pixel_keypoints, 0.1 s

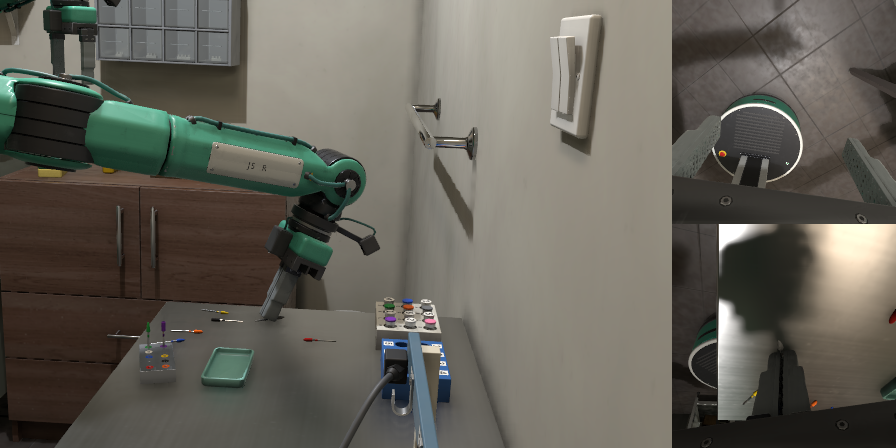R -92 122 1091, -43 90 6, 36 23 -90, 1. L -478 -270 1402, -5 97 23, 68 20 -71, 110. Camera 392, 4 -97 -23

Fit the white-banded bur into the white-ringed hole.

R470510499432621497435628500 L236176500254281500223274500
